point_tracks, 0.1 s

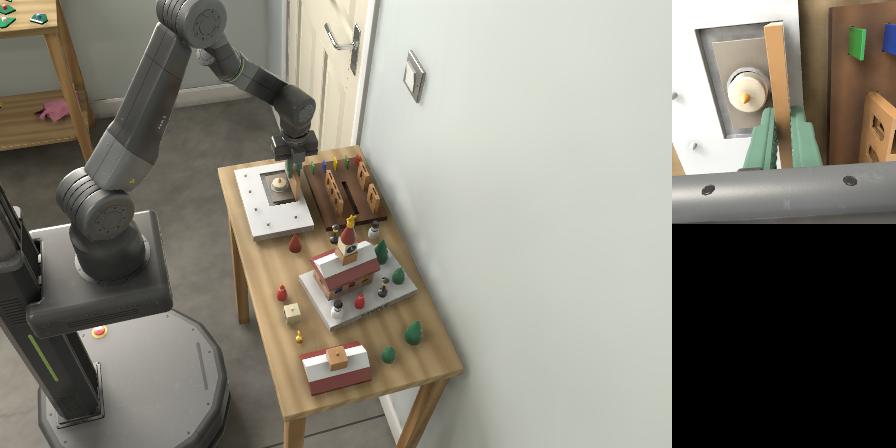R -112 -136 1648, -8 63 77, 95 -18 24, 10. Base. Camera 1273, 7 -63 -77
0: (293.8, 137.5, 1.555)
1: (287.0, 172.1, 1.644)
2: (298.2, 170.2, 1.651)
base: (0.000, 0.000, 0.000)

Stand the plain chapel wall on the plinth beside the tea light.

0: (293.6, 139.4, 1.560)
1: (287.4, 173.8, 1.649)
2: (297.3, 172.2, 1.656)
